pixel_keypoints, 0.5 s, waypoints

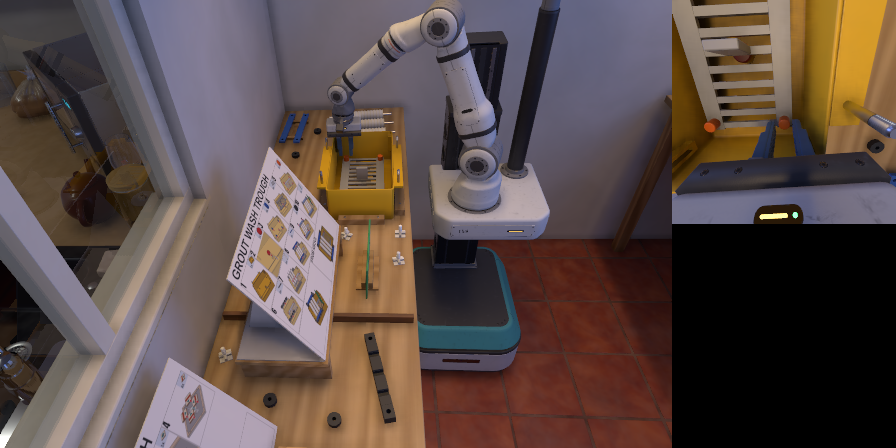R 34 -245 1583, 8 73 68, -100 4 7, 23. Base. Camera 964, -8 -74 -67

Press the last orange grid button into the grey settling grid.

R520348418528392433515402416 B500500500
